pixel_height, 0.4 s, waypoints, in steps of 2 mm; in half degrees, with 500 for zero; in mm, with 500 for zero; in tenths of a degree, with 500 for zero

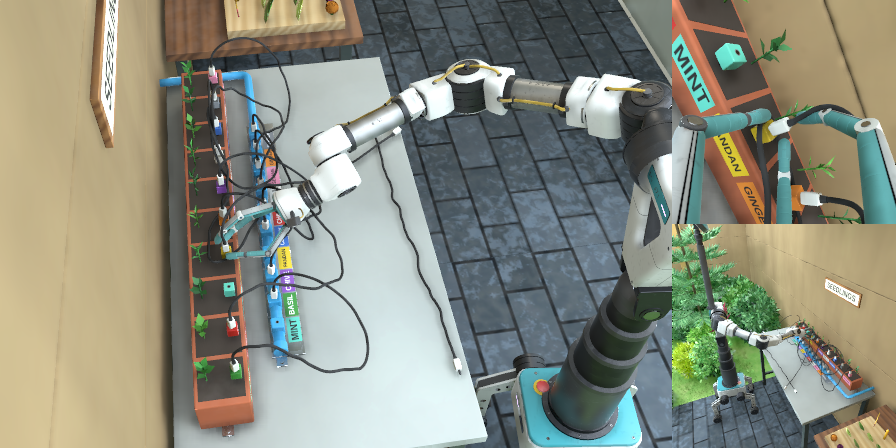R -241 1348 1013, -86 41 -31, -49 -48 72, 34, tips 0 -24 200, 17 12 199, -21 12 199. Base. Camera 2294, 0 78 62, 100 0 0

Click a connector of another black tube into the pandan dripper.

R225242477475511492510t500501500i518499502m500500499 B500500500
